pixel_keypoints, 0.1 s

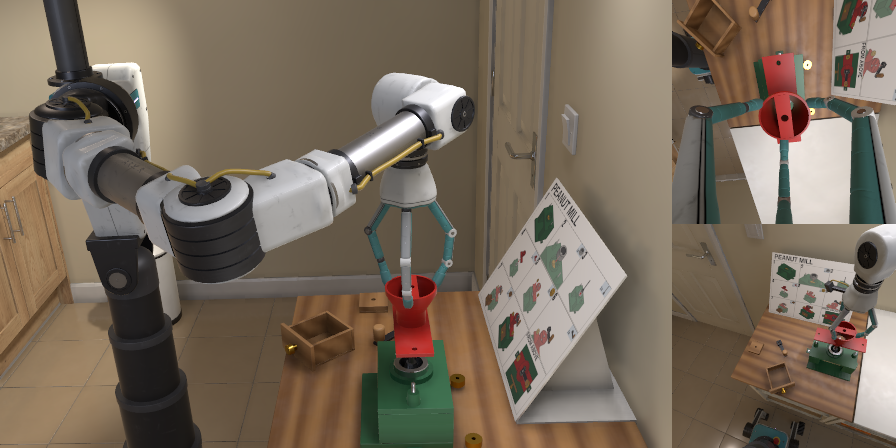R 115 97 1127, 6 92 40, 77 21 -60, 72, tips 0 -41 199, 37 22 199, -37 22 199. Camera 779, -6 -92 -40

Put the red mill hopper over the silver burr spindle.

R571512511552607506594627515t500519496i476485494m525485494
